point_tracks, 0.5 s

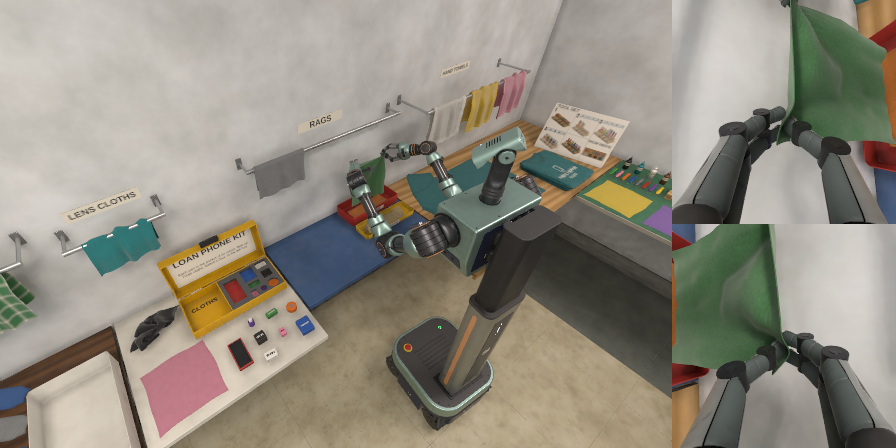R 253 -368 1786, -82 -1 57, -26 -88 -39, 0, tips 0 -6 146, 12 5 147, -12 5 148. L 97 -286 1707, 3 -41 91, 27 88 38, 0, tips 0 7 147, 12 -6 148, -12 -4 148. Base. Camera 2072, -3 -73 -69
0: (404.9, 149.9, 1.717)
1: (383.8, 154.4, 1.790)
2: (383.0, 150.7, 1.782)
3: (0.000, -0.006, 0.146)
4: (0.012, 0.005, 0.147)
5: (-0.012, 0.005, 0.148)
10: (355.0, 172.3, 1.598)
11: (354.9, 167.7, 1.711)
12: (353.9, 163.9, 1.704)
13: (0.000, 0.007, 0.147)
14: (0.012, -0.006, 0.148)
15: (-0.012, -0.004, 0.148)
base: (0.000, 0.000, 0.000)

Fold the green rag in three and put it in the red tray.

0: (401.3, 149.0, 1.736)
1: (380.6, 153.9, 1.809)
2: (379.8, 150.2, 1.801)
3: (0.000, 0.007, 0.140)
4: (0.012, -0.005, 0.143)
5: (-0.012, -0.006, 0.142)
10: (351.8, 171.3, 1.617)
11: (352.0, 167.0, 1.731)
12: (351.0, 163.3, 1.723)
13: (0.000, -0.009, 0.140)
14: (0.012, 0.008, 0.142)
15: (-0.012, 0.006, 0.143)
